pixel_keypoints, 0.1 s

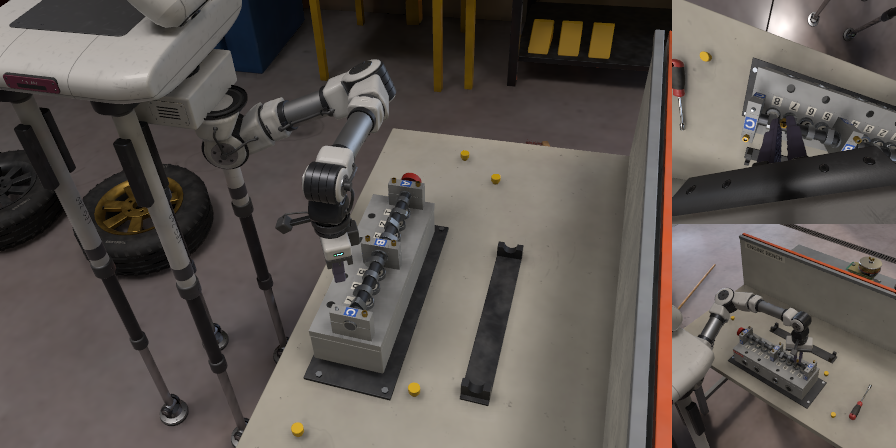R 5 92 1305, 10 72 69, -19 -66 72, 9. Base. Camera 1997, -11 -73 -68

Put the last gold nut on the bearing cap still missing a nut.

R490530477500603480495593475 B500500500
